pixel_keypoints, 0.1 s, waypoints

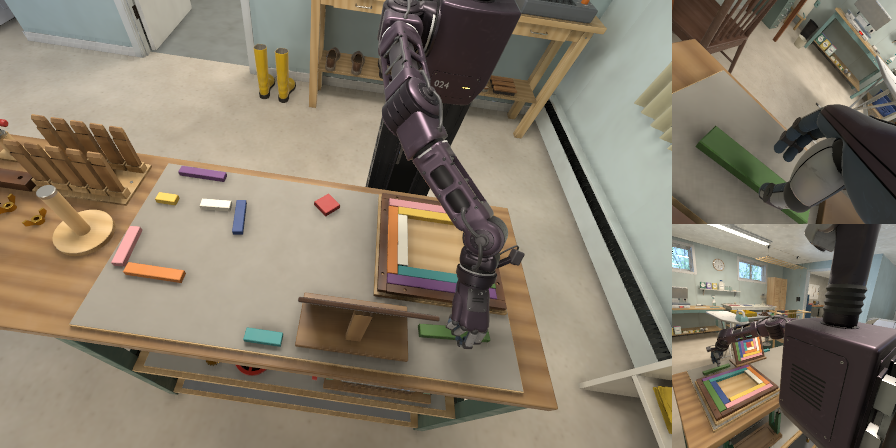R 245 202 633, -9 59 81, -5 80 -59, 31, tips 13 17 105, 20 61 105, 5 61 105, -8 34 55, -18 33 50. Base. Camera 665, 9 -58 -81

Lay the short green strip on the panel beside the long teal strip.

R652617500621635498625670503t500499500i500500500m500499500r500500499l500500500 B500500500
